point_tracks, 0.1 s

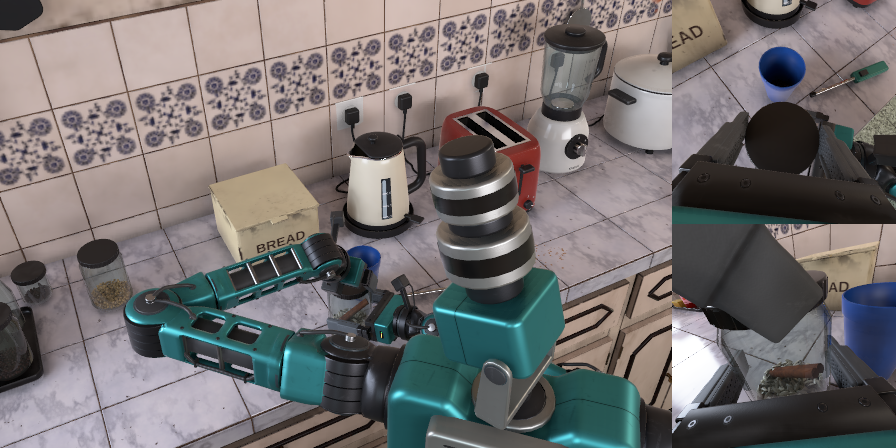R 21 174 1414, -85 -13 51, 49 -54 68, 94. L 28 109 1362, 26 27 93, 93 20 -32, 86. Camera 1060, -4 -79 -61
0: (397.2, 319.3, 1.352)
1: (331.3, 325.2, 1.375)
2: (358.1, 290.5, 1.452)
10: (333.3, 265.1, 1.251)
11: (374.1, 284.2, 1.346)
12: (324.5, 272.2, 1.379)

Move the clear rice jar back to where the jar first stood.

0: (403.4, 321.0, 1.348)
1: (337.2, 326.9, 1.371)
2: (363.8, 292.0, 1.448)
10: (333.1, 265.0, 1.251)
11: (371.7, 283.4, 1.347)
12: (326.6, 272.7, 1.377)
